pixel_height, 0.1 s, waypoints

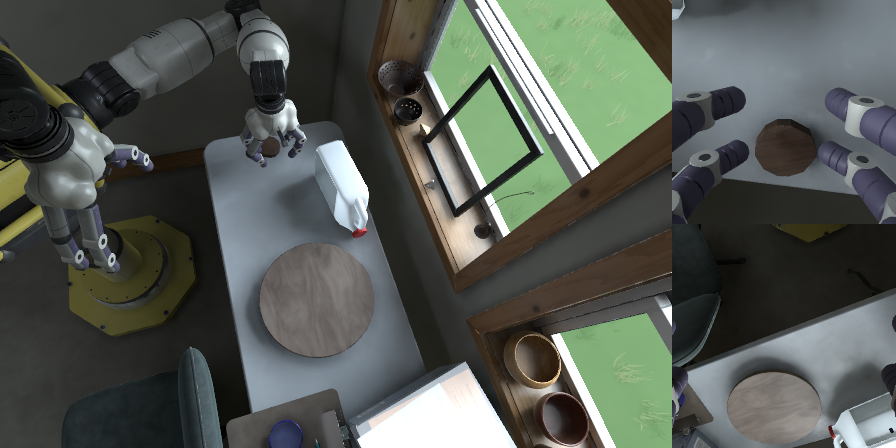R -388 751 346, 0 100 0, 9 0 100, 202, tips 29 -117 235, 29 116 235, -29 116 235, -29 -116 235. L -106 1107 754, -1 100 2, -91 0 -42, 74, tips 30 51 235, 29 -49 235, -29 -49 235, -29 49 235. Camera 1177, 8 91 40, 100 -9 0

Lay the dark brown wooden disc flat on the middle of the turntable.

R113209426500500500500 L271143071505500503521t500510500i500488500m500488500r500512500
